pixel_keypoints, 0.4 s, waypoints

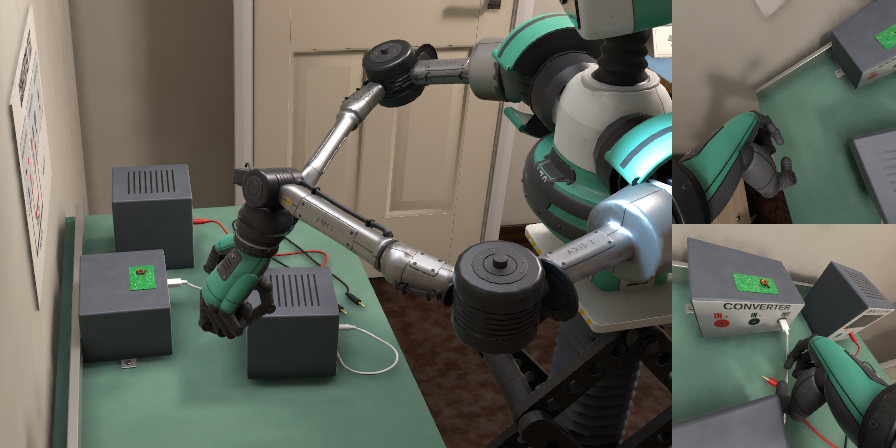R -177 118 1588, -8 94 33, -86 -23 45, 10, tips 18 29 106, 18 65 108, 6 44 74, -10 40 66, -21 39 60. L -122 142 1278, 27 76 58, 88 -45 17, 10, tips 17 -29 107, 17 -65 108, 7 -44 74, -10 -40 66, -21 -39 60. Base. Camera 1710, 5 -87 -49

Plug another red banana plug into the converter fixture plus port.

R399516502t500500500i500500500m500499500r500500500l500500501 L380556500421644500400661500t500500500i500500500m500500499r500500500l501500499 B500500500
